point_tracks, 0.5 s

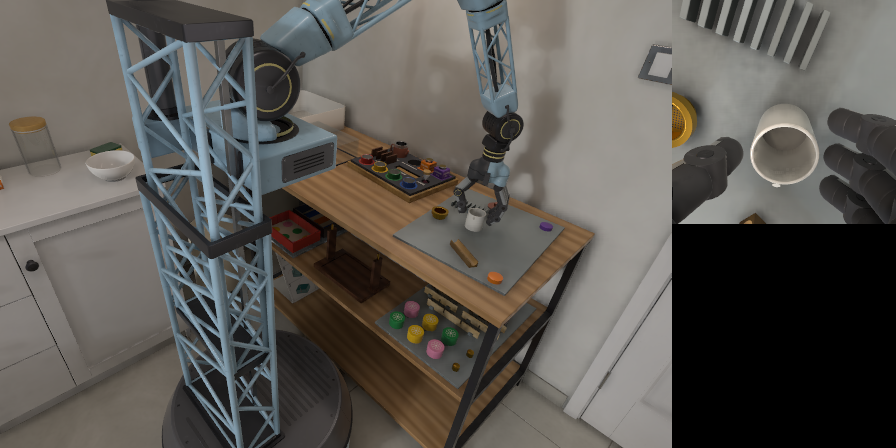R 437 -41 1273, -5 83 56, 91 26 -31, 63, tips 0 -45 176, 30 42 178, 0 42 178, -30 42 178. Base. Camera 1499, 5 -83 -55
0: (486.7, 174.7, 1.206)
1: (463.1, 206.2, 1.286)
2: (490.7, 213.0, 1.260)
3: (0.000, -0.045, 0.176)
4: (0.030, 0.042, 0.178)
5: (0.000, 0.042, 0.178)
6: (-0.030, 0.042, 0.178)
base: (0.000, 0.000, 0.000)

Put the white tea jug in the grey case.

0: (486.0, 176.9, 1.210)
1: (463.4, 208.3, 1.289)
2: (489.4, 214.7, 1.265)
3: (0.000, -0.042, 0.176)
4: (0.030, 0.039, 0.178)
5: (0.000, 0.038, 0.178)
6: (-0.030, 0.039, 0.178)
